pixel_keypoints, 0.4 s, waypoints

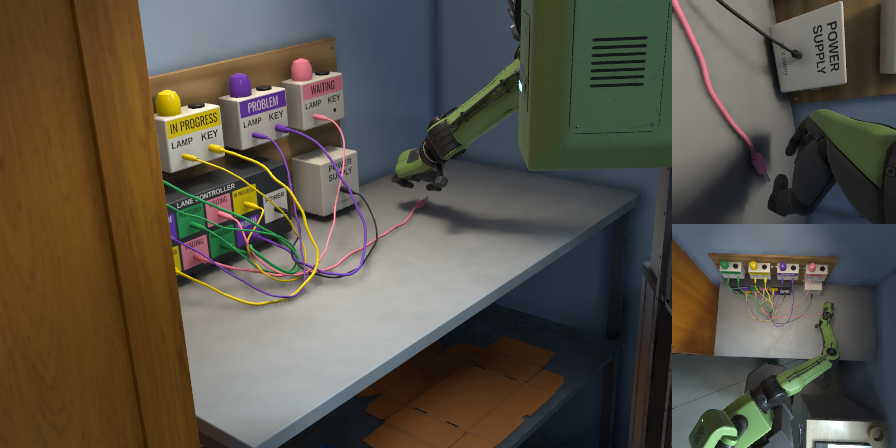R 191 -80 1833, 33 46 82, -89 -12 43, 17, tips 17 25 107, 17 69 108, 6 43 74, -10 40 66. Base. Camera 1455, -6 -93 -36

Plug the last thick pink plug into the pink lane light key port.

R569419504590461504577459503t500506498i500495498m500500499r500501499 B500500500
